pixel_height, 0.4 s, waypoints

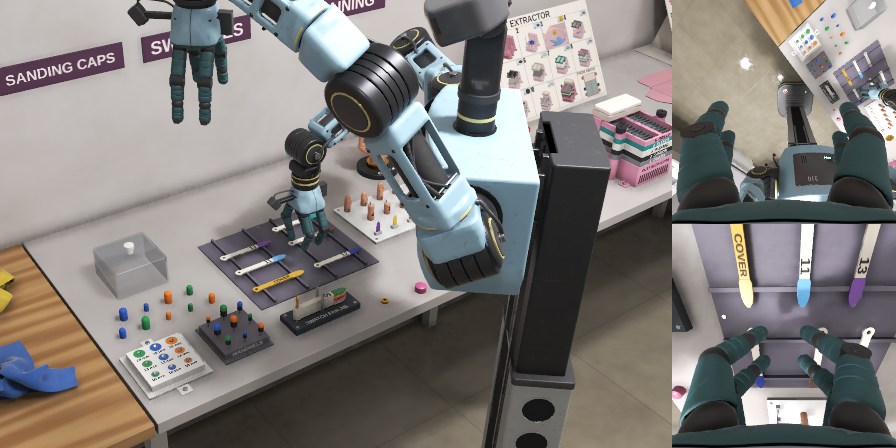R -37 1108 1638, 0 100 -1, -59 1 81, 32, tips 19 -24 131, 19 24 131, -19 24 131, -19 -24 131. L -174 545 1158, 0 100 0, 8 0 100, 112, tips 19 66 131, 19 -66 131, -19 -66 131, -19 66 131. Base. Camera 1168, 2 55 84, 100 -3 0

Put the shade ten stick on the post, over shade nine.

R295214031501500500501t500499500i500500500m500500500r500500500 L200093624500500500500 B500500500
